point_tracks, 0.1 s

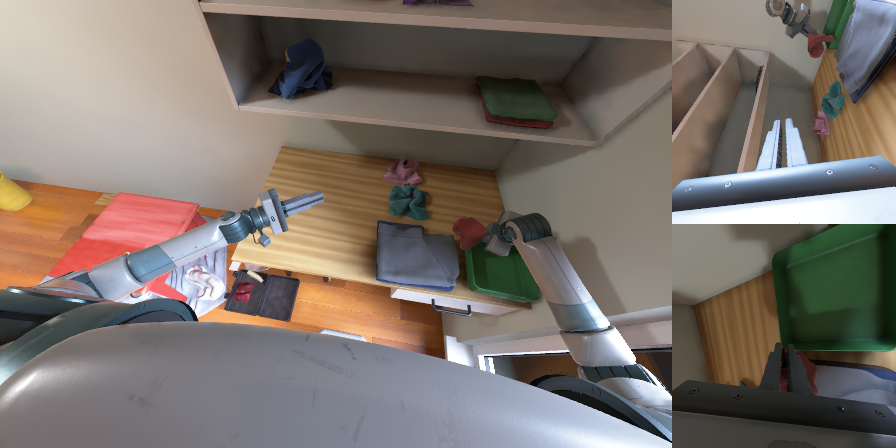R 539 47 808, 24 13 96, -44 90 -1, 9. L -53 -83 688, 89 -36 28, 7 72 69, 8. Base. Head 10 58. Camera 1643, 0 -53 -85
0: (500.1, 233.3, 0.693)
1: (486.1, 232.5, 0.808)
2: (482.6, 239.7, 0.808)
10: (280.4, 209.3, 0.655)
11: (318.4, 199.6, 0.698)
12: (317.3, 192.3, 0.679)
base: (0.000, 0.000, 0.000)
head: (0.174, 1.013)

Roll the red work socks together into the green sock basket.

0: (499.8, 233.4, 0.693)
1: (485.9, 232.9, 0.809)
2: (482.7, 239.6, 0.808)
10: (280.4, 209.4, 0.655)
11: (318.5, 199.7, 0.698)
12: (317.3, 192.2, 0.678)
